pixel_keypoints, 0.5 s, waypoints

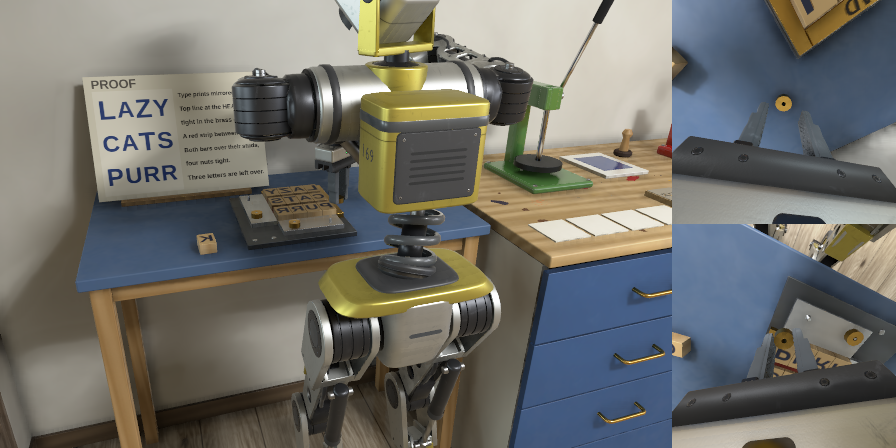R 6 -63 1170, -1 91 41, -59 33 -74, 24. L -7 -154 1417, -3 92 38, -88 -21 43, 41. Base. Camera 490, 1 -91 -41

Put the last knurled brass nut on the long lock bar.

R492386472490462472494471474 L498348500 B500500500
